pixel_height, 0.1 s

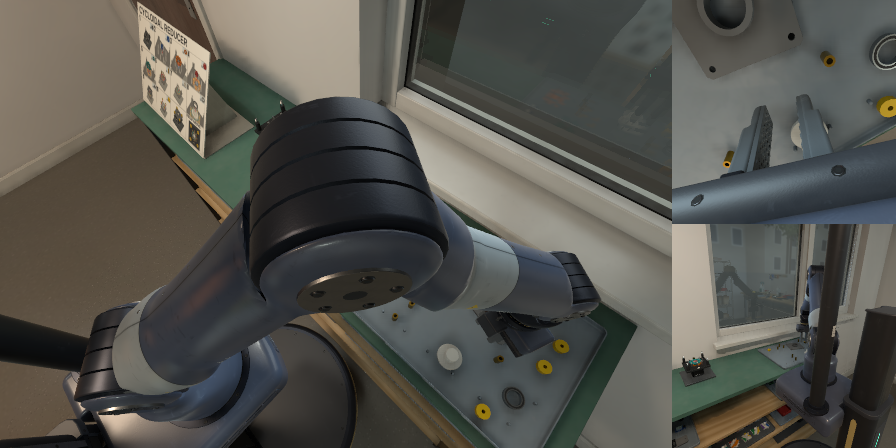R 234 602 130, -1 100 0, 38 1 -92, 24. Base. Camera 691, -6 86 51, 100 7 0

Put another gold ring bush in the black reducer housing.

R506351074499500499500
